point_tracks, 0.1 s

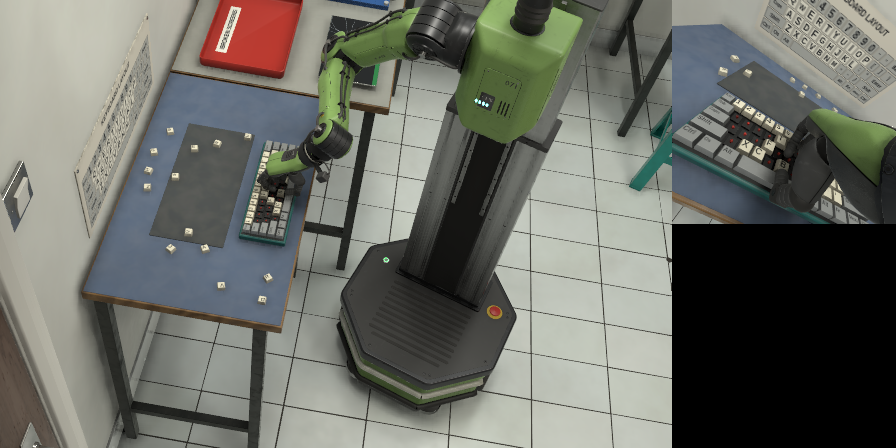R -131 -74 1931, -10 62 78, -98 -21 4, 11, tips 18 28 107, 18 64 108, 7 45 64, -10 42 57. Base. Camera 1517, 10 -61 -79
0: (281.9, 156.8, 1.837)
1: (285.8, 192.8, 1.930)
2: (273.0, 190.0, 1.932)
3: (0.018, 0.028, 0.107)
4: (0.018, 0.064, 0.108)
5: (0.007, 0.045, 0.064)
6: (-0.010, 0.042, 0.057)
base: (0.000, 0.000, 0.000)

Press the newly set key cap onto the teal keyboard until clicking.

0: (282.1, 156.8, 1.837)
1: (285.7, 192.8, 1.930)
2: (273.2, 190.1, 1.931)
4: (0.018, 0.065, 0.108)
5: (0.007, 0.043, 0.072)
6: (-0.010, 0.040, 0.064)
